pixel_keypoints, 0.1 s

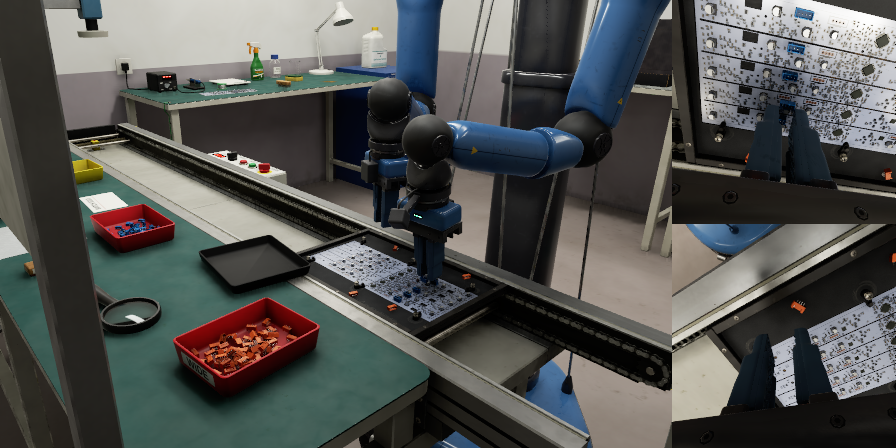R 93 -12 1045, 0 93 37, 38 34 -86, 20. L 156 75 911, 9 89 44, -66 -28 70, 11. Base. Camera 1215, 0 -93 -37

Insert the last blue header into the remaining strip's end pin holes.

R550398500 L591472503588566498596572507 B500500500
